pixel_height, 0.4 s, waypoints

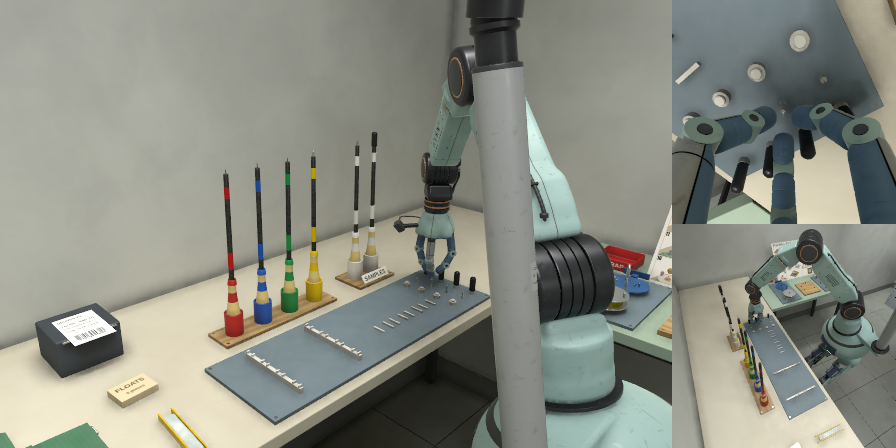R 240 554 1266, 0 100 0, 36 0 93, 15, tips 0 -16 147, 14 8 147, -13 7 146. Base. Camera 603, 0 33 94, 100 -1 0

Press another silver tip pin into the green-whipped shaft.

R431276025500500500501i500500500m500500500 B500500500
